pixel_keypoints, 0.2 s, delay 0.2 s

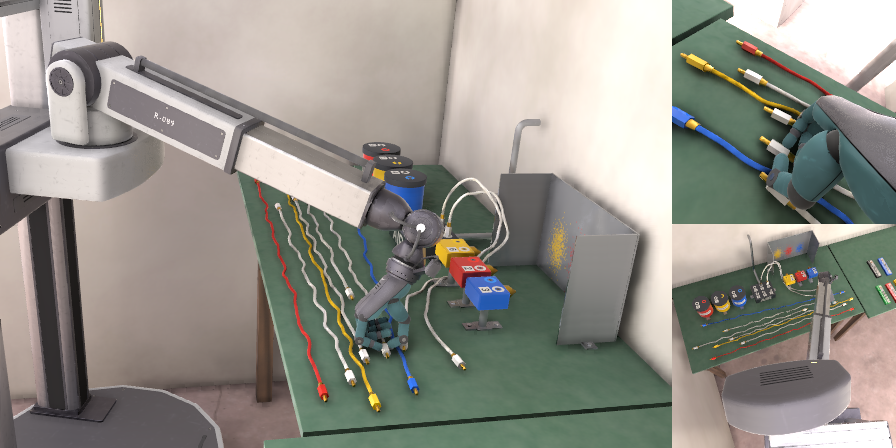R 87 228 1355, 19 97 16, -97 21 -11, 0, tips 18 34 104, 19 57 104, 6 36 86, -9 31 78, -18 32 69. Base. Camera 1518, 5 -92 -38

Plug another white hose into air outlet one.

R537584497554679497543682497t500504497i501496498m500496493r500498493l502499493
